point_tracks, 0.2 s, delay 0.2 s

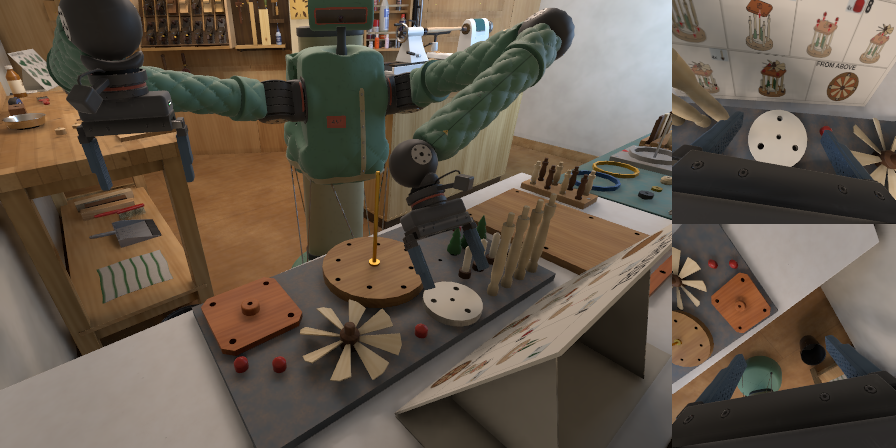R -289 -72 567, 2 86 50, -98 12 -18, 110. L 207 83 638, 32 93 -18, -90 23 -37, 108. Camera 1287, -2 -87 -50
0: (123.1, 94.7, 0.507)
1: (191.3, 171.7, 0.579)
2: (100.9, 180.3, 0.556)
10: (429.4, 207.1, 0.660)
11: (424.6, 282.0, 0.615)
12: (482.5, 261.1, 0.662)

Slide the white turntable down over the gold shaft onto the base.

0: (123.4, 94.2, 0.507)
1: (191.6, 171.2, 0.579)
2: (101.2, 179.9, 0.555)
10: (428.6, 216.3, 0.669)
11: (424.6, 290.6, 0.622)
12: (481.9, 269.3, 0.669)
